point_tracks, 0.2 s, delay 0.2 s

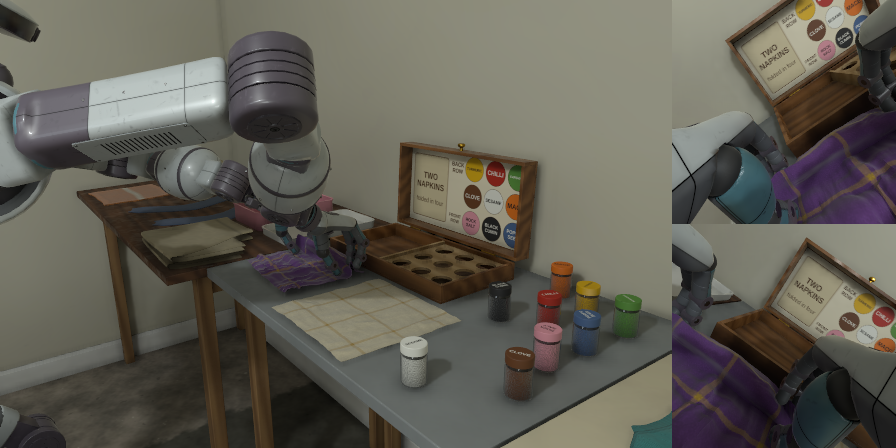R 19 94 1346, 23 88 42, 75 -44 50, 26, tips 21 35 153, 30 81 154, 6 81 154. L -87 51 1501, 26 89 39, -83 41 -39, 25, tips 21 -35 153, 30 -80 154, 6 -81 155. Base. Camera 497, -4 -96 -28
0: (331.2, 218.0, 1.296)
1: (335.9, 268.0, 1.334)
2: (350.5, 258.7, 1.357)
3: (0.021, 0.035, 0.153)
4: (0.030, 0.081, 0.154)
5: (0.006, 0.081, 0.154)
10: (288.2, 201.2, 1.455)
11: (294.1, 246.3, 1.493)
12: (308.8, 239.0, 1.510)
13: (0.021, -0.035, 0.153)
14: (0.030, -0.080, 0.154)
15: (0.006, -0.081, 0.155)
base: (0.000, 0.000, 0.000)

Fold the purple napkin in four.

0: (331.2, 203.6, 1.290)
1: (332.2, 255.8, 1.322)
2: (349.3, 246.4, 1.351)
3: (0.021, 0.031, 0.153)
4: (0.030, 0.085, 0.154)
5: (0.006, 0.086, 0.154)
10: (288.4, 188.6, 1.447)
11: (290.6, 235.5, 1.480)
12: (308.0, 228.3, 1.501)
13: (0.021, -0.032, 0.153)
14: (0.030, -0.085, 0.154)
15: (0.006, -0.085, 0.155)
